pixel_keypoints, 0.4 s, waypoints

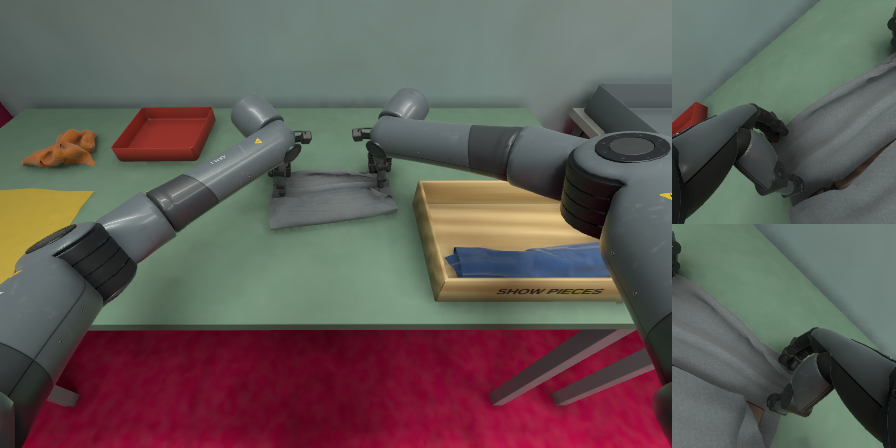R 106 -123 788, 1 77 63, -7 -63 77, 49, tips 17 14 124, 27 80 125, 6 80 124, -16 80 121. L -132 -108 776, 3 77 63, 8 63 -77, 66, tips 17 -5 123, 27 -88 125, 6 -88 125, -16 -88 121. Base. Head 0 49. Camera 535, 0 -66 -75

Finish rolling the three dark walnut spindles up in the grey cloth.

R545359504t500500500i500500500m500500500r500500500 L439365501445448501447421501t500500500i500500500m500500500r500500500 B500500500 E500500
